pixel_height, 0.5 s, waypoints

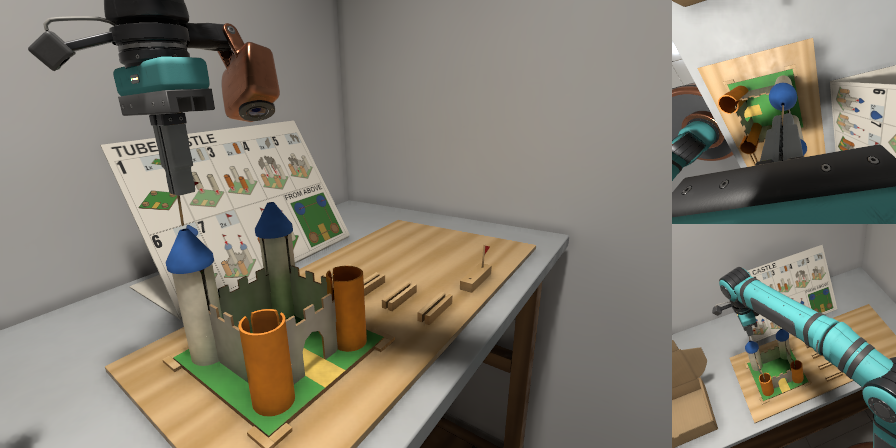R -176 78 410, 0 100 0, -75 0 66, 2. Camera 313, -2 32 95, 100 7 0

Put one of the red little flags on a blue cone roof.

R183201213500500500498
